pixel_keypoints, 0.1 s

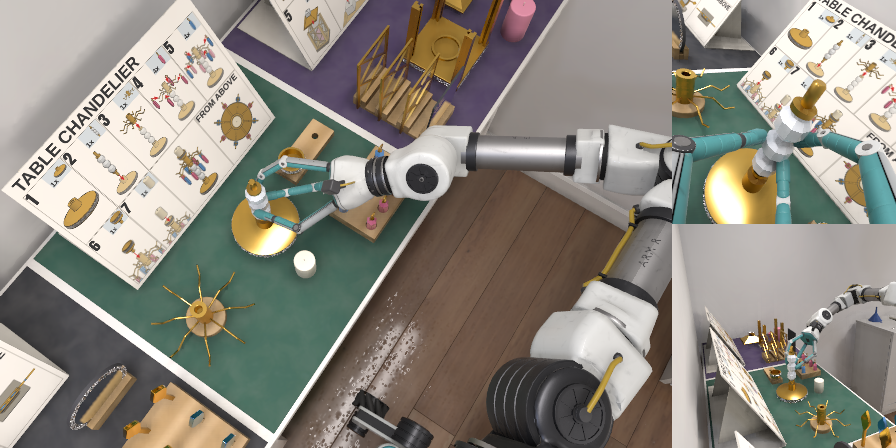R -125 -44 1029, -89 13 44, 5 -93 37, 27, tips 0 -27 199, 14 8 199, -15 8 199. Base. Camera 1078, -1 -34 -94

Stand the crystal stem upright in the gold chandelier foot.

R488445506425474509426448503t500531489i470475483m533476483 B500500500
